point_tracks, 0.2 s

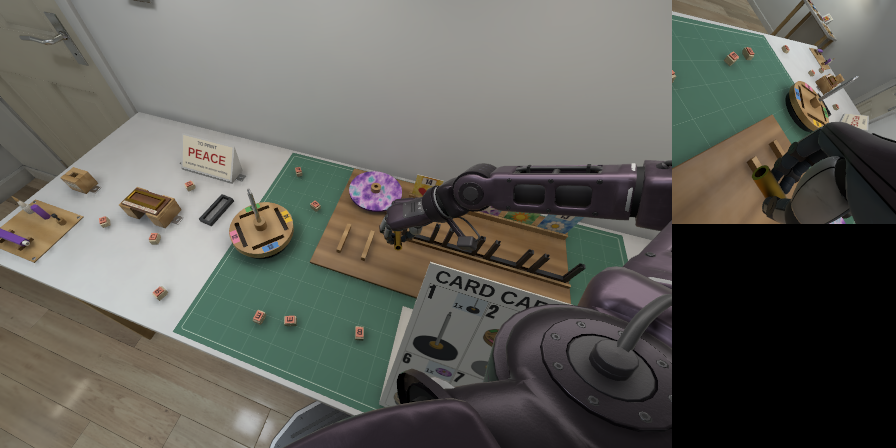R 127 28 629, 2 47 88, -99 -8 6, 10, tips 13 27 104, 20 49 105, 6 48 105, -9 36 47, -18 35 43. Base. Head -26 54. Camera 1428, 0 -59 -81
0: (407.6, 206.7, 0.523)
1: (403.5, 237.3, 0.628)
2: (389.1, 236.1, 0.630)
3: (0.013, 0.027, 0.104)
4: (0.020, 0.049, 0.105)
5: (0.006, 0.048, 0.105)
6: (-0.009, 0.036, 0.047)
7: (-0.018, 0.035, 0.043)
base: (0.000, 0.000, 0.000)
head: (-0.451, 0.940)

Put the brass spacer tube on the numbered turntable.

0: (406.3, 201.6, 0.522)
1: (397.8, 235.0, 0.625)
2: (388.1, 233.7, 0.626)
3: (0.015, 0.044, 0.098)
4: (0.018, 0.040, 0.102)
5: (0.004, 0.039, 0.100)
6: (-0.009, 0.035, 0.048)
head: (-0.449, 0.939)
